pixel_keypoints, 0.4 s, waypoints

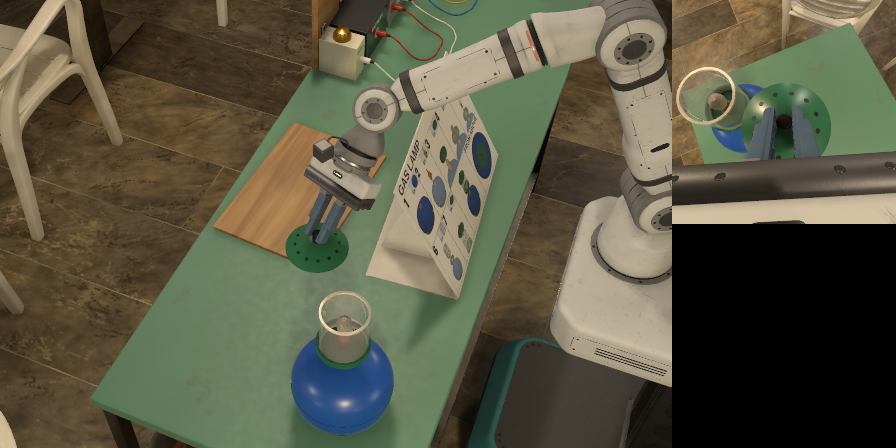R -30 13 1391, -42 85 31, -75 -52 41, 15. Base. Camera 1414, 1 -64 -76

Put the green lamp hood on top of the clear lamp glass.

R521440480499548480485535477 B500500500
